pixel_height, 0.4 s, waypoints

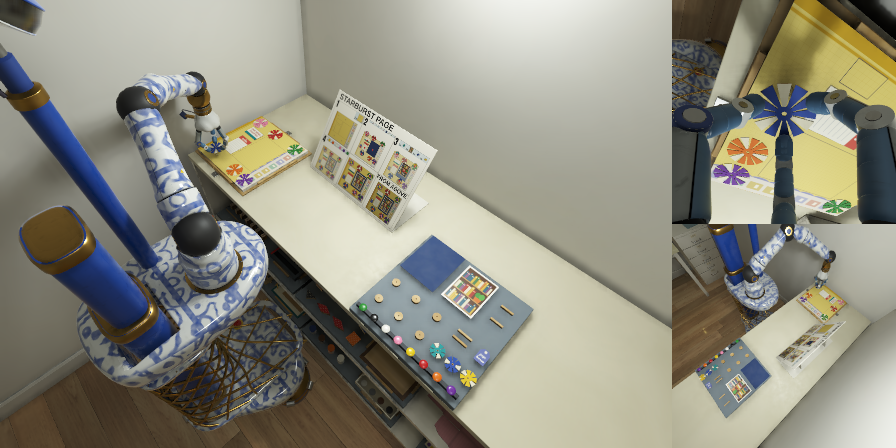R -452 914 1088, 1 100 0, 73 0 69, 43, tips 0 -28 146, 26 15 146, -26 15 146. Base. Camera 983, 0 79 62, 100 0 0

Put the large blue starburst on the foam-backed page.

R213144068500500500485t500504499i494497498m506497498 B500500500
